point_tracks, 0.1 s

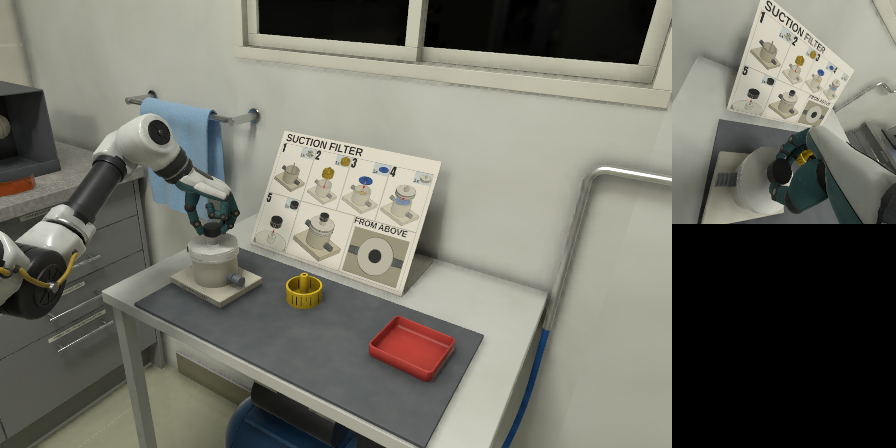R -251 6 966, -4 91 42, 89 -15 43, 28, tips 16 25 124, 24 68 125, 6 67 125, -10 40 63, -21 40 57. Base. Camera 568, 4 -91 -42
0: (206.8, 169.5, 0.916)
1: (198.9, 227.9, 0.955)
2: (222.6, 224.2, 0.976)
3: (0.016, 0.025, 0.124)
4: (0.024, 0.068, 0.125)
5: (0.006, 0.067, 0.125)
6: (-0.010, 0.040, 0.063)
7: (-0.021, 0.040, 0.057)
base: (0.000, 0.000, 0.000)

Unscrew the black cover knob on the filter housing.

0: (207.0, 169.5, 0.915)
1: (205.0, 228.8, 0.953)
2: (216.9, 223.3, 0.978)
3: (0.016, 0.040, 0.120)
4: (0.023, 0.059, 0.123)
5: (0.006, 0.058, 0.122)
6: (-0.010, 0.040, 0.061)
7: (-0.021, 0.040, 0.055)
